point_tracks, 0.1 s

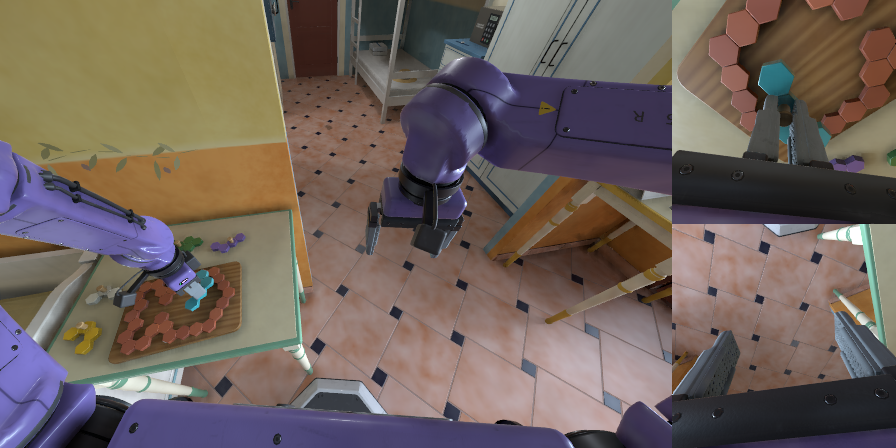R 109 36 370, 0 65 76, -100 -4 4, 94. L -355 167 568, 0 65 76, -79 -47 40, 15. Base. Camera 617, 0 -65 -76
0: (422.6, 189.2, 0.279)
1: (435.9, 246.3, 0.368)
2: (366.3, 243.1, 0.372)
10: (168.1, 264.9, 0.477)
11: (191.4, 285.0, 0.575)
12: (198.7, 293.0, 0.561)
base: (0.000, 0.000, 0.000)

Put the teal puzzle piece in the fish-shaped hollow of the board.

0: (422.6, 189.3, 0.279)
1: (436.0, 246.4, 0.368)
2: (366.3, 243.2, 0.372)
10: (170.1, 267.2, 0.484)
11: (194.3, 288.2, 0.579)
12: (198.5, 292.8, 0.571)
